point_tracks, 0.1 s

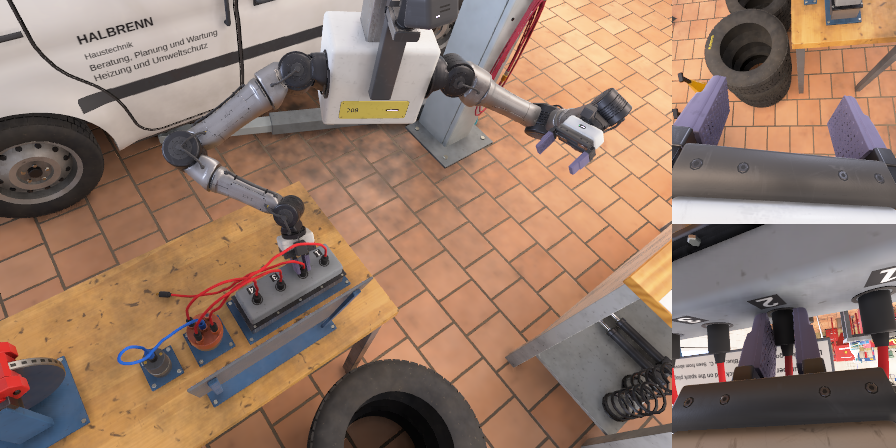R -99 122 1251, 17 91 39, 90 -30 32, 20. L 570 -173 1119, -70 70 12, -49 -60 63, 94. Camera 1263, 11 -53 -84
0: (292.1, 227.9, 1.205)
1: (294.2, 267.7, 1.245)
2: (306.9, 263.2, 1.257)
10: (592.2, 122.0, 1.105)
11: (538.8, 145.1, 1.155)
12: (574.8, 167.4, 1.083)

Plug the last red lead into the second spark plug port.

0: (292.2, 228.3, 1.204)
1: (292.2, 268.6, 1.244)
2: (308.8, 262.7, 1.260)
10: (592.3, 122.0, 1.105)
11: (538.8, 145.1, 1.155)
12: (574.8, 167.4, 1.083)
